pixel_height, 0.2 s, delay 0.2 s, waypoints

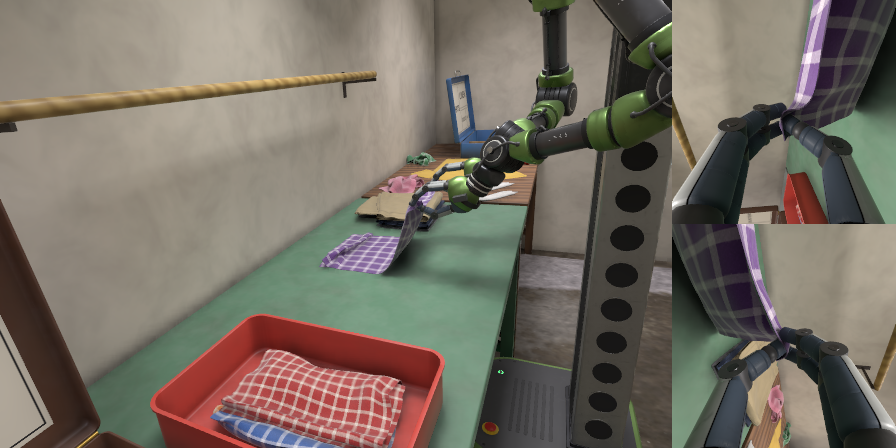R 270 319 1198, -87 24 44, -22 -97 11, 0, tips 0 -3 145, 12 3 147, -12 3 146. L 177 319 1009, -87 24 44, 22 97 -11, 0, tips 0 4 144, 12 -6 147, -12 -5 147. Base. Camera 521, -3 33 94, 100 10 0

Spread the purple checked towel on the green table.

R442190176494500490500t500530478i500475485m500476486 L424212176495500490500t500471480i500527485m500525486 B500500500
